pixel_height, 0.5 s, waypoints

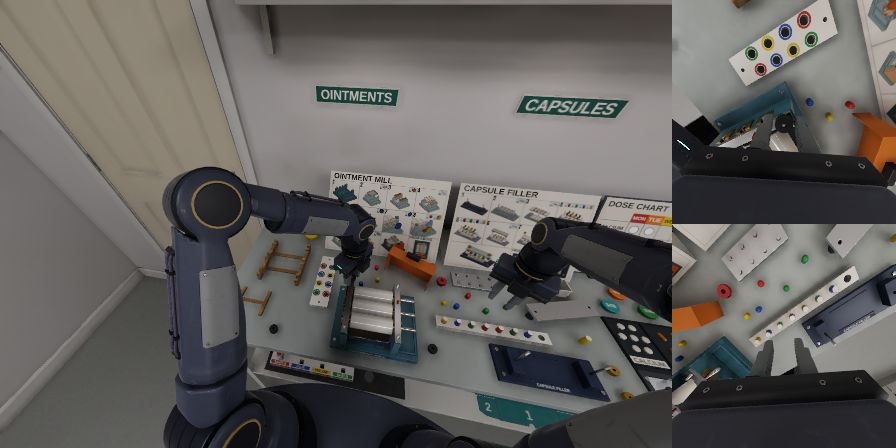R 413 533 286, 0 100 0, 76 0 -65, 30. L 47 590 387, 0 100 0, 69 1 73, 31. Base. Camera 707, 0 69 72, 100 0 0

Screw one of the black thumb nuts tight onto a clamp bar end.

R501298174 L351276117501489500469 B500500500
